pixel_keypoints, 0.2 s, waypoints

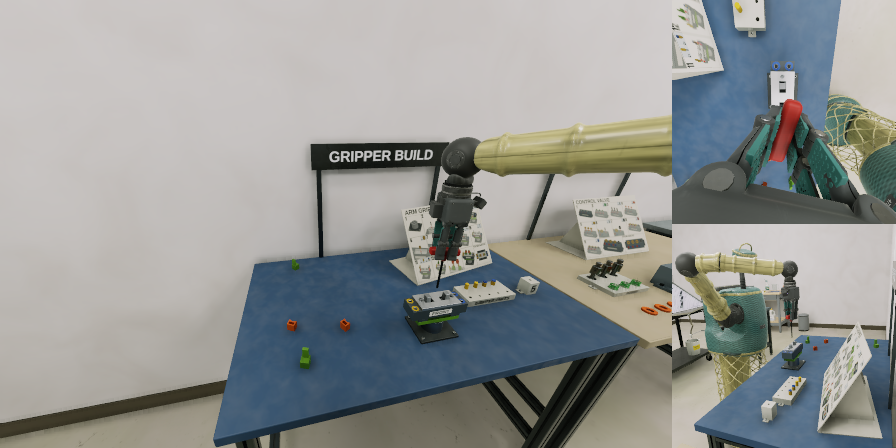R 279 69 579, 0 92 38, -8 38 -92, 19. Base. Camera 560, 0 -92 -39

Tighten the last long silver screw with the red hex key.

R612473497600536482606542514 B500500500
